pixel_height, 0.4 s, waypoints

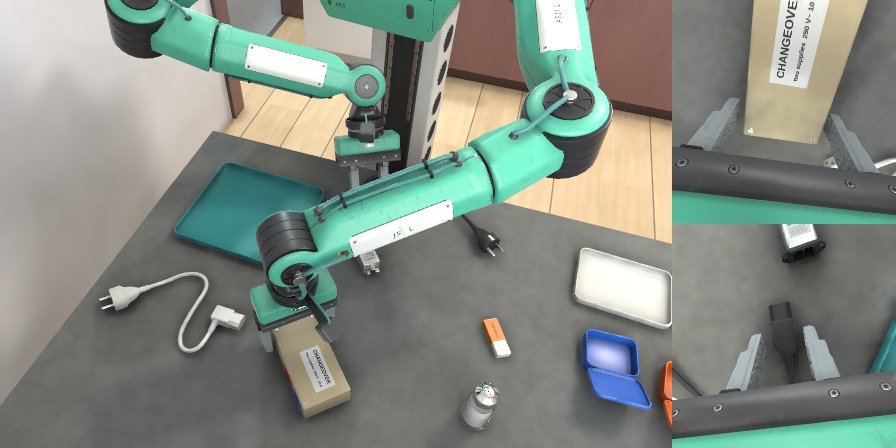R 63 713 650, 9 87 -49, -98 0 -18, 39. L -59 715 379, -1 100 -1, -92 -1 -40, 86. Camera 745, 0 77 64, 100 0 0

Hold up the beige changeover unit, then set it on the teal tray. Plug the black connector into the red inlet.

R370205017500500500499 L297336015500500500499
